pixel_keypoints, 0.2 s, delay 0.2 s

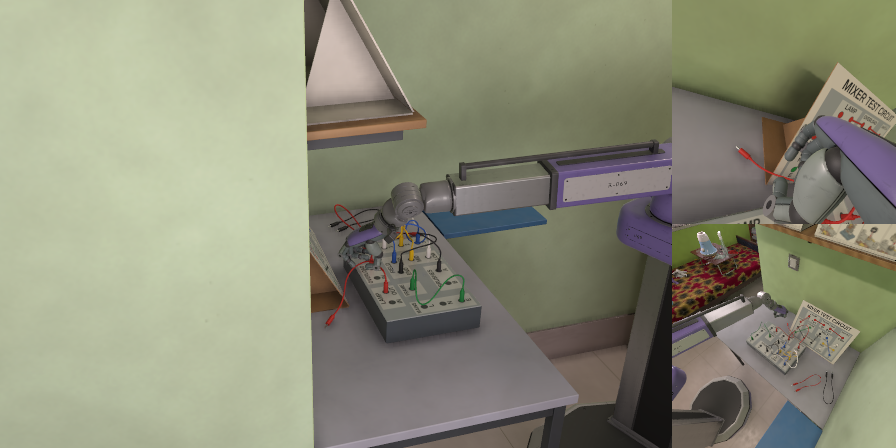R 61 111 1860, 4 86 50, -94 -14 31, 9, tips 18 28 104, 18 68 105, 6 36 86, -9 32 78, -18 32 70. Base. Camera 1928, 0 -88 -47

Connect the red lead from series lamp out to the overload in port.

R512513521514583508504575516t500499500i500500500m500500500r500499500l501501500 B500500500
